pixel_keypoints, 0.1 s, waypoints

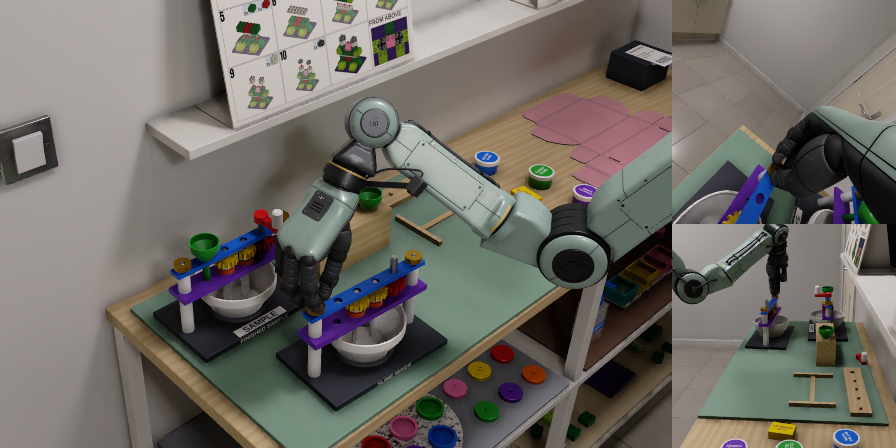R -27 103 1286, -3 82 57, -68 40 -62, 6, tips 20 43 149, 31 70 150, 8 68 150, -13 48 80. Base. Camera 1000, 3 -82 -57

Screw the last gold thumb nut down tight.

R481506501487599502474614499t500501500i499499500m500501501r500500500 B500500500
